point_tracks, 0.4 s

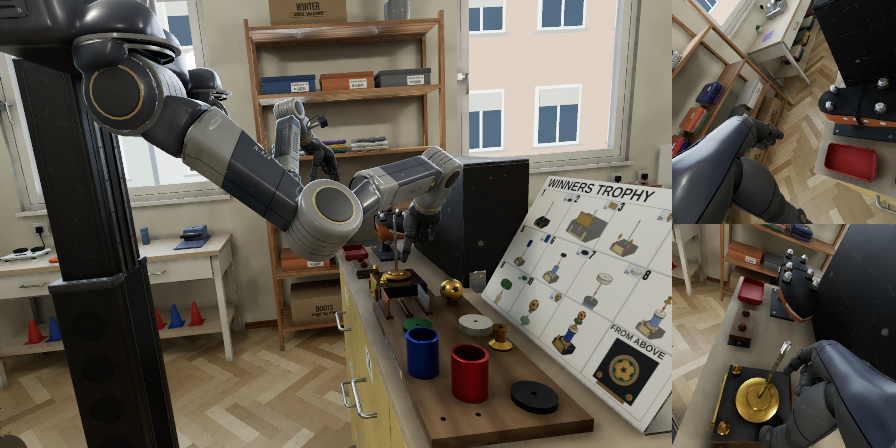R 162 63 881, -21 94 26, 23 -21 95, 46, tips 15 5 124, 15 88 126, 6 44 74, -10 40 65, -21 39 59. L -35 -142 1199, 7 98 20, -64 20 -74, 96, tips 15 12 123, 21 -106 124, 4 -106 125, -13 -107 122, -28 -104 102. Base. Camera 361, -7 -98 -20
0: (418.5, 200.6, 0.850)
1: (403.9, 253.9, 0.850)
2: (405.3, 246.1, 0.912)
3: (0.015, 0.005, 0.124)
4: (0.015, 0.088, 0.126)
5: (0.006, 0.044, 0.074)
6: (-0.010, 0.040, 0.065)
7: (-0.021, 0.039, 0.059)
10: (321.0, 139.7, 1.175)
11: (311.4, 180.4, 1.156)
12: (335.6, 176.4, 1.242)
13: (0.015, 0.012, 0.123)
14: (0.021, -0.106, 0.124)
15: (0.004, -0.106, 0.125)
16: (-0.013, -0.107, 0.122)
17: (-0.028, -0.104, 0.102)
base: (0.000, 0.000, 0.000)

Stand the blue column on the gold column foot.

0: (424.7, 203.1, 0.759)
1: (406.5, 261.4, 0.768)
2: (412.0, 253.2, 0.822)
3: (0.015, 0.009, 0.124)
4: (0.015, 0.086, 0.126)
5: (0.006, 0.043, 0.074)
6: (-0.010, 0.040, 0.066)
7: (-0.021, 0.039, 0.060)
10: (320.9, 139.5, 1.174)
11: (311.2, 180.2, 1.155)
12: (335.5, 176.2, 1.241)
